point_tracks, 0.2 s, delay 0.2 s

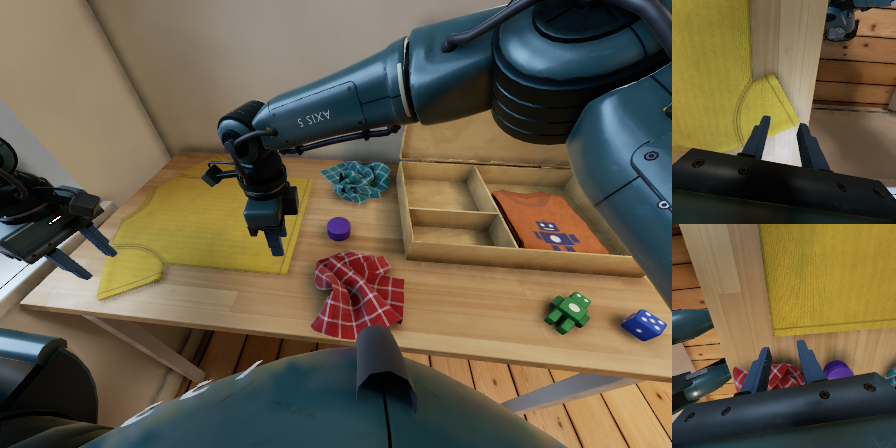R -106 31 464, 1 70 71, -3 -71 70, 36. L -416 64 431, 1 70 72, -27 69 -67, 38. Base. Head 8 46. Camera 1174, 0 -70 -72
0: (264.9, 187.6, 0.379)
1: (276.1, 251.4, 0.445)
2: (280.1, 228.5, 0.484)
10: (32.9, 208.8, 0.345)
11: (77.7, 274.1, 0.411)
12: (108.7, 247.4, 0.450)
base: (0.000, 0.000, 0.000)
head: (0.140, 0.802)

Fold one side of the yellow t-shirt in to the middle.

0: (259.0, 195.2, 0.390)
1: (268.8, 254.7, 0.459)
2: (276.1, 234.4, 0.494)
10: (27.1, 219.1, 0.351)
11: (75.8, 281.1, 0.419)
12: (100.4, 255.2, 0.456)
head: (0.142, 0.802)
